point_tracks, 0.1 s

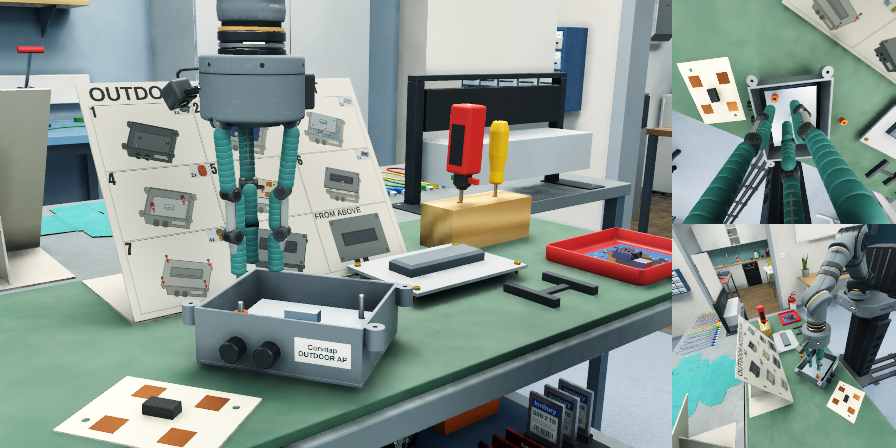R -82 32 711, -1 97 25, -31 -24 92, 27. Camera 314, 1 -97 -24
0: (252.3, 136.4, 0.681)
1: (259.0, 261.7, 0.689)
2: (249.5, 248.6, 0.732)

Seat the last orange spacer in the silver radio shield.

0: (270.4, 133.6, 0.696)
1: (281.1, 255.8, 0.705)
2: (263.8, 244.1, 0.746)
